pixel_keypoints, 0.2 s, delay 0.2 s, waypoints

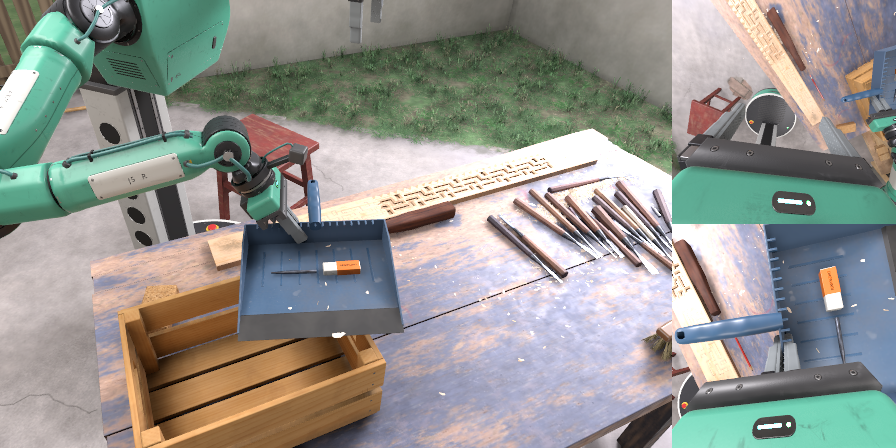R -65 17 874, 49 67 55, 7 60 -80, 3. L 58 -379 945, -2 76 65, -36 60 -71, 110. Camera 798, 1 -76 -65

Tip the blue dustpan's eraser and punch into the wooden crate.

R359458466404519479406528484 L533119500518220500539188500
